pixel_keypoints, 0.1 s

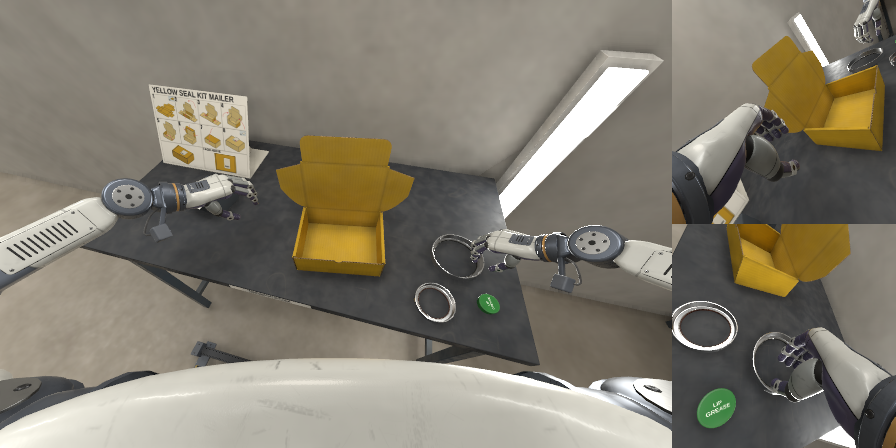R 406 106 610, 0 58 82, -72 -56 40, 29, tips 15 25 125, 21 69 126, 4 69 125, -13 69 122, -28 72 109. L -238 -42 583, 35 33 88, -74 67 4, 46, tips 15 -16 125, 21 -77 125, 4 -77 125, -13 -78 121, -27 -80 109. Base. Head 0 54. Camera 647, 0 -59 -81

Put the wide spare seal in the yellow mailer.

R674533544657575535637555539t500500500m500499500r500500500l500500500 L369442501399487501417462501t500500500i500500500l500500500 B500500500 E501500
